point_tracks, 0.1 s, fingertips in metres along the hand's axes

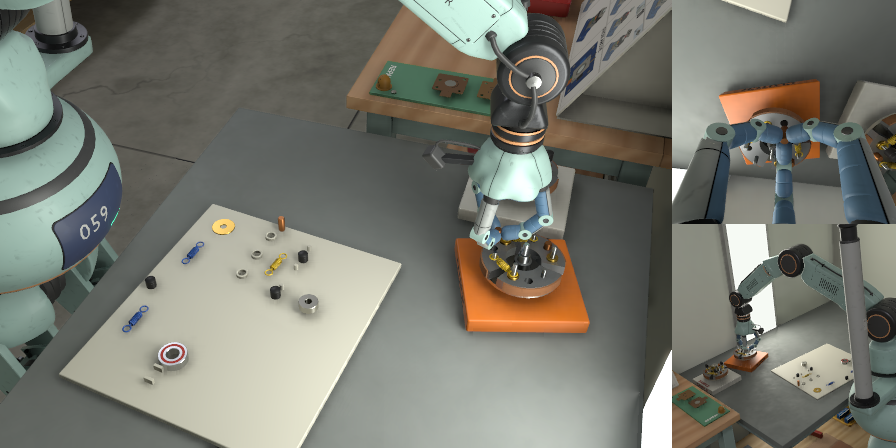R 204 16 938, 0 75 67, 63 -52 58, 6, tips 0 -10 132, 10 6 132, -9 5 133. Base. Camera 717, 0 -74 -67
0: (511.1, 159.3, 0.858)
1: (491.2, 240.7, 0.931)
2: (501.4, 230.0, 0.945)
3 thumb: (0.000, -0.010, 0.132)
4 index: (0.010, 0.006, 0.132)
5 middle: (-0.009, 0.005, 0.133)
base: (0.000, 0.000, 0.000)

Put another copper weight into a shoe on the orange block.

0: (510.6, 160.6, 0.859)
1: (492.1, 240.6, 0.933)
2: (500.1, 232.3, 0.945)
3 thumb: (0.000, -0.008, 0.131)
4 index: (0.008, 0.004, 0.131)
5 middle: (-0.006, 0.004, 0.130)
